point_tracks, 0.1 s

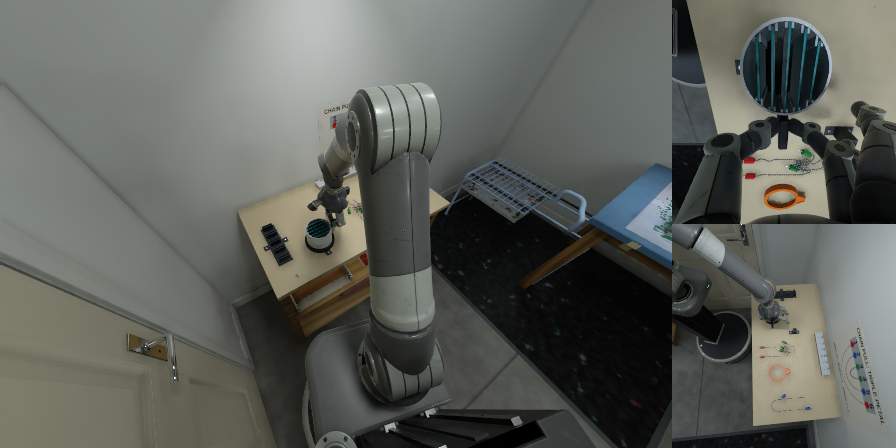R -12 -16 899, -2 59 81, -53 -69 49, 7, tips 0 -16 175, 30 96 175, 0 14 177, -30 96 175. Camera 777, 0 -64 -77
0: (332.5, 198.7, 0.802)
1: (333.8, 221.2, 0.893)
2: (330.3, 216.6, 0.906)
3: (0.000, -0.016, 0.175)
4: (0.030, 0.096, 0.175)
5: (0.000, 0.014, 0.177)
6: (-0.030, 0.096, 0.175)

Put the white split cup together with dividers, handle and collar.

0: (332.5, 200.3, 0.809)
1: (333.4, 221.9, 0.901)
2: (330.8, 218.5, 0.911)
3: (0.000, 0.010, 0.162)
4: (0.030, 0.095, 0.176)
5: (0.000, -0.026, 0.153)
6: (-0.030, 0.095, 0.176)
